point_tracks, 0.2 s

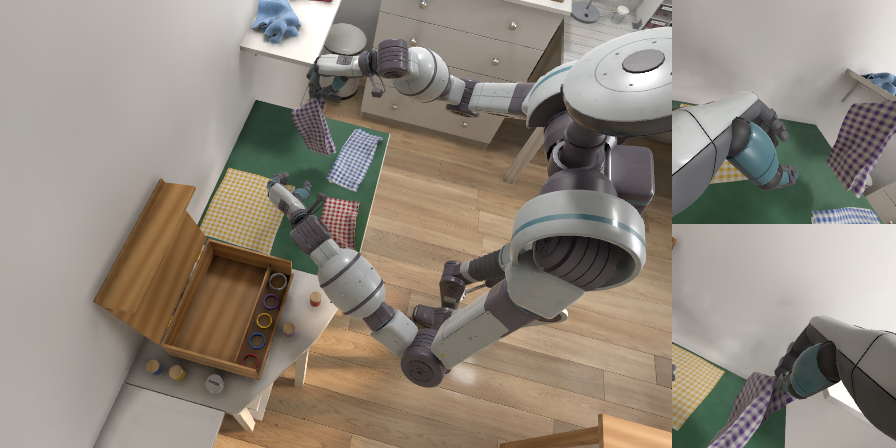R -56 -384 1350, -45 36 82, -86 -43 -29, 0, tips 22 48 154, 30 65 155, 6 61 155. L -124 -127 1408, 21 -47 86, 95 31 -7, 46, tips 21 -25 153, 30 -91 155, 6 -91 154. Base. Camera 1328, 9 -48 -87
0: (334.4, 64.9, 1.252)
1: (318.8, 92.8, 1.353)
2: (312.8, 89.3, 1.347)
3: (0.022, 0.048, 0.154)
4: (0.030, 0.065, 0.155)
5: (0.006, 0.061, 0.155)
10: (281.8, 197.6, 1.305)
11: (304.3, 184.3, 1.406)
12: (283.9, 177.8, 1.410)
13: (0.021, -0.025, 0.153)
14: (0.030, -0.091, 0.155)
15: (0.006, -0.091, 0.154)
base: (0.000, 0.000, 0.000)

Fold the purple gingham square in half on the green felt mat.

0: (334.6, 60.7, 1.239)
1: (318.9, 89.2, 1.340)
2: (312.8, 85.7, 1.334)
3: (0.023, 0.059, 0.150)
4: (0.029, 0.058, 0.152)
5: (0.006, 0.058, 0.153)
10: (281.7, 200.0, 1.306)
11: (304.3, 184.7, 1.404)
12: (283.9, 178.4, 1.409)
13: (0.022, -0.025, 0.154)
